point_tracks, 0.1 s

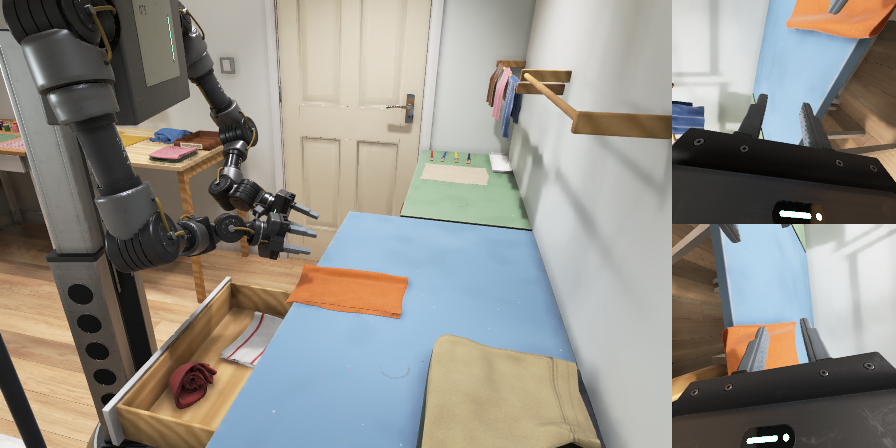R -72 49 1126, 91 19 38, 34 -85 -40, 42. L -70 -1 1233, 92 40 -5, -34 85 41, 43. Base. Camera 1410, 0 -91 -42
0: (263.1, 233.2, 1.081)
1: (303.8, 251.3, 1.139)
2: (311.4, 231.6, 1.114)
10: (272.4, 206.3, 1.240)
11: (307.0, 232.0, 1.246)
12: (314.0, 213.4, 1.221)
base: (0.000, 0.000, 0.000)

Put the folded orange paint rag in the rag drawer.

0: (262.8, 233.1, 1.081)
1: (303.6, 251.1, 1.138)
2: (311.1, 231.4, 1.113)
10: (271.9, 206.3, 1.239)
11: (306.6, 231.9, 1.245)
12: (313.6, 213.3, 1.220)
base: (-0.021, 0.001, -0.106)
